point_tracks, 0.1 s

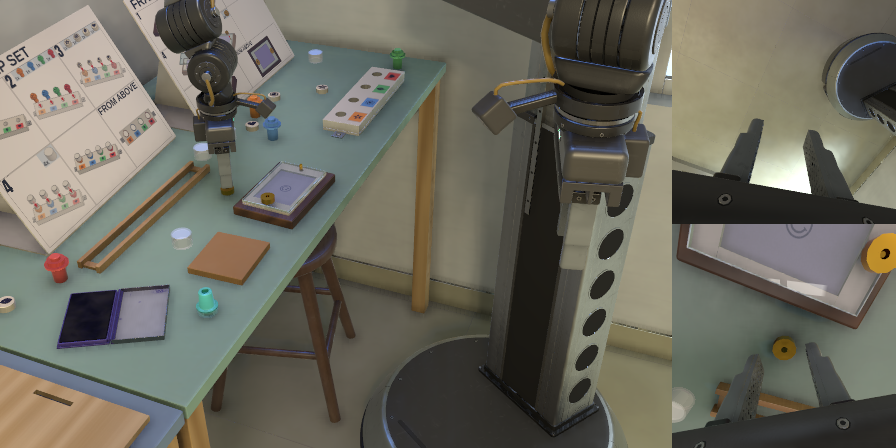R -198 -90 1431, 2 82 57, 15 56 -81, 42. L 214 14 723, 3 82 57, 18 -57 80, 40. Base. Camera 781, -3 -82 -57
0: (217.6, 112.6, 1.362)
1: (224.2, 164.1, 1.456)
2: (225.5, 181.6, 1.406)
10: (591.5, 119.9, 0.654)
11: (568.7, 219.6, 0.747)
12: (572.7, 258.1, 0.699)
base: (0.000, 0.000, 0.000)

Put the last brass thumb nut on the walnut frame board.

0: (218.7, 123.3, 1.374)
1: (225.1, 173.7, 1.468)
2: (226.4, 191.4, 1.417)
10: (591.4, 119.9, 0.654)
11: (568.6, 219.7, 0.747)
12: (572.6, 258.2, 0.699)
